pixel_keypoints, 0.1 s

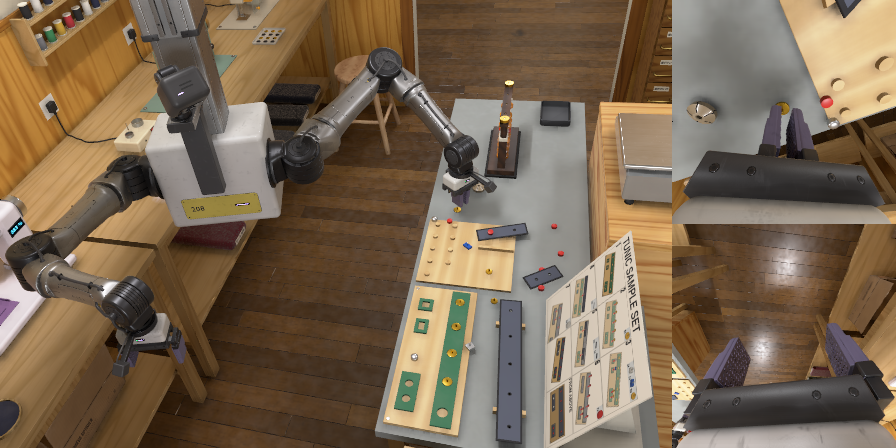R -377 275 1280, 12 74 66, -99 10 8, 94. L 368 -73 1803, 12 74 66, -81 46 -36, 11. Base. Camera 1243, -12 -74 -66

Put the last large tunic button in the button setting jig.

R302639500 L623417502618468502626461502 B500500500
